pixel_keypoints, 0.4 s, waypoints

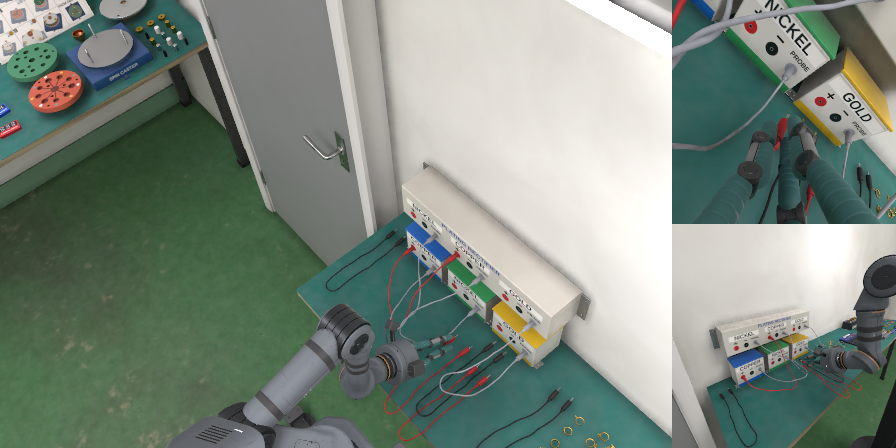R 279 301 1842, 78 -19 60, 27 -76 -59, 15. Base. Camera 2564, -14 -58 -80

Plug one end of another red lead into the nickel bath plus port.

R587658505619644502622636507 B500500500
